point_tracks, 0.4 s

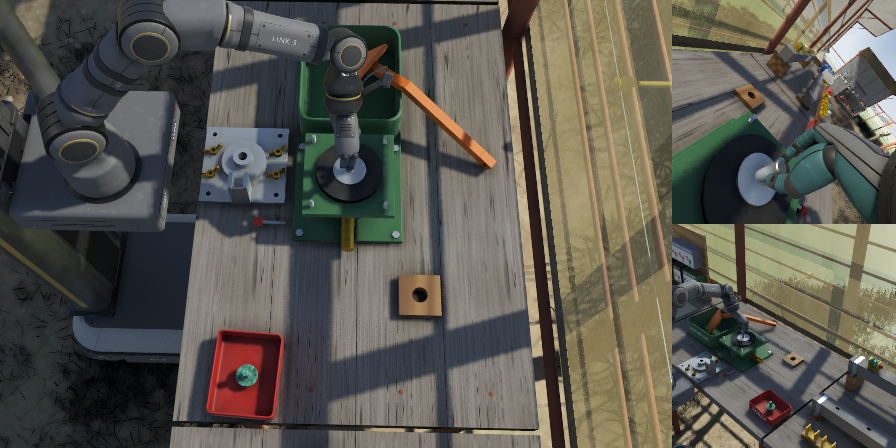R 24 -118 1221, 0 39 92, -2 92 -39, 5, tips 13 26 104, 13 49 105, 5 38 53. Base. Camera 1224, 0 -39 -92
0: (349.2, 125.9, 1.111)
1: (347.9, 154.1, 1.226)
2: (347.7, 165.9, 1.216)
3: (0.013, 0.026, 0.104)
4: (0.013, 0.049, 0.105)
5: (0.005, 0.038, 0.053)
base: (0.000, 0.000, 0.000)

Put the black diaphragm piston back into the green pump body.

0: (349.2, 126.4, 1.112)
1: (348.0, 155.6, 1.226)
2: (347.9, 165.0, 1.219)
3: (0.014, 0.037, 0.101)
4: (0.015, 0.039, 0.102)
5: (0.005, 0.037, 0.054)
